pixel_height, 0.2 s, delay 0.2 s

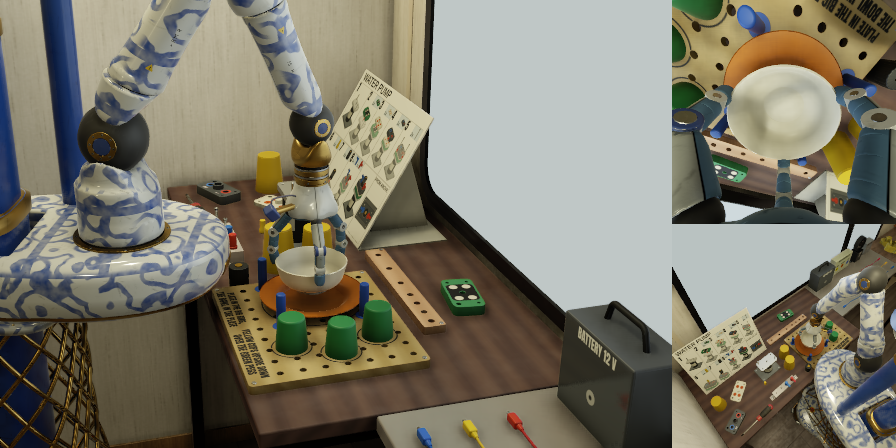R -40 704 1523, -1 100 0, -23 0 97, 116, tips 0 -67 147, 57 33 147, -57 33 147. Base. Camera 799, 0 38 92, 100 0 0

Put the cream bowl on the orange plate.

R311269077500500500485t500511501i484491501m516491501 B500500500
